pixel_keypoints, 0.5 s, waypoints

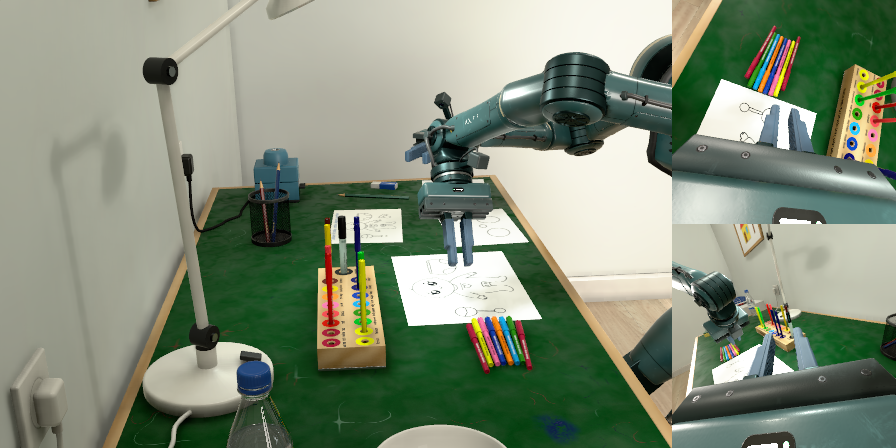R 156 -128 1612, -57 29 -77, -82 -15 55, 26. L 197 54 1352, 5 94 -34, -99 -1 -15, 14. Base. Camera 594, -4 -94 -33

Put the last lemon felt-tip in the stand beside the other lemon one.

R611377500592400500571396500 L621494515620592502641590499 B500500500
